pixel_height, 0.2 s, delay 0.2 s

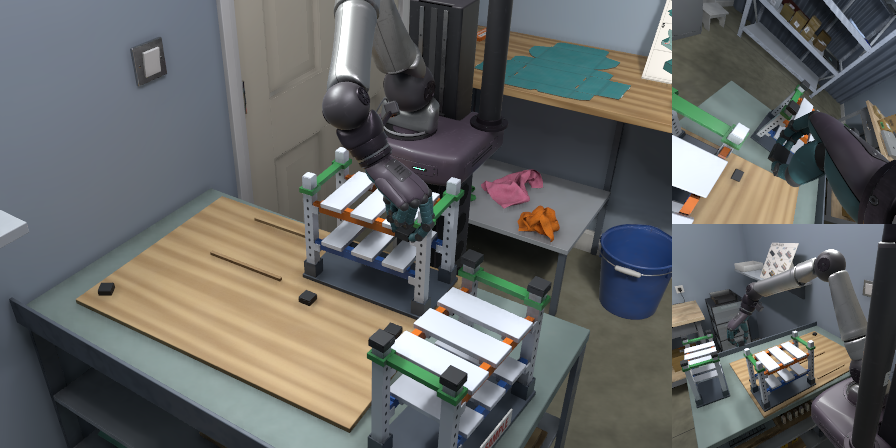R 104 711 1054, -1 100 1, 83 1 -56, 23, tips 15 27 124, 23 65 125, 6 64 125, -11 42 56, -22 42 51. Base. Camera 969, -1 55 83, 100 2 0

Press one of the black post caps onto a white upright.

R424198281499496499485t501513497i499494498m499493498r500500500l500500500 B500500500
